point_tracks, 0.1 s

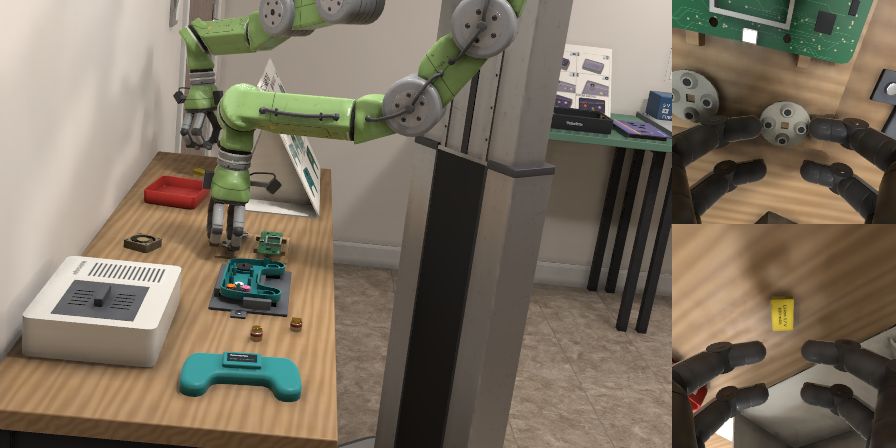R -294 -172 2159, 7 98 19, 55 -19 81, 24, tips 18 -20 131, 18 20 130, -18 20 130, -18 -20 131. L -209 38 1695, -18 94 28, 19 31 -93, 32, tips 18 24 130, 18 -23 130, -18 -21 130, -18 21 130. Base. Camera 1380, 11 -95 -30
0: (203.2, 96.5, 2.136)
1: (201.8, 149.8, 2.141)
2: (214.2, 147.4, 2.177)
3: (0.018, -0.020, 0.131)
4: (0.018, 0.020, 0.130)
5: (-0.018, 0.020, 0.130)
6: (-0.018, -0.020, 0.131)
10: (230.0, 181.0, 1.661)
11: (221.4, 248.8, 1.671)
12: (219.4, 239.3, 1.719)
13: (0.018, 0.024, 0.130)
14: (0.018, -0.023, 0.130)
15: (-0.018, -0.021, 0.130)
16: (-0.018, 0.021, 0.130)
base: (0.000, 0.000, 0.000)

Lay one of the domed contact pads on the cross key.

0: (203.2, 96.5, 2.136)
1: (201.8, 149.8, 2.141)
2: (214.2, 147.4, 2.176)
10: (230.6, 177.0, 1.655)
11: (221.7, 243.8, 1.671)
12: (220.2, 237.1, 1.705)
13: (0.018, 0.022, 0.130)
14: (0.018, -0.019, 0.129)
